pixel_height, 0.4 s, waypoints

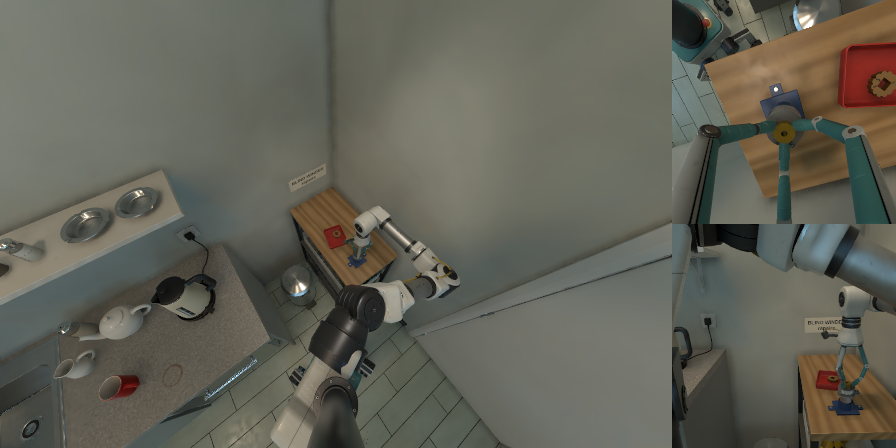R 117 1092 496, 0 100 0, 20 0 98, 24, tips 0 -18 199, 17 9 199, -15 9 199. Base. Camera 1197, 0 85 52, 100 0 0

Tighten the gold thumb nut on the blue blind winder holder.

R358251105500617500485t500510497i487493495m513491496 B500500500
